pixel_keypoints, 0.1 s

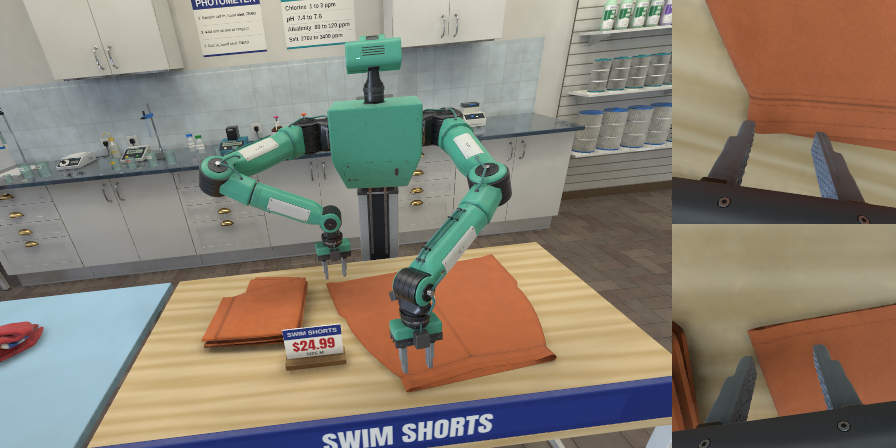R -2 171 1211, 8 90 43, 98 -14 13, 50. L 193 334 843, 10 94 31, 98 -15 12, 50. Base. Camera 741, -8 -89 -44

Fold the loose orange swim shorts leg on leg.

R497533506489581506509576506 L578651507593711507565719507 B500500500
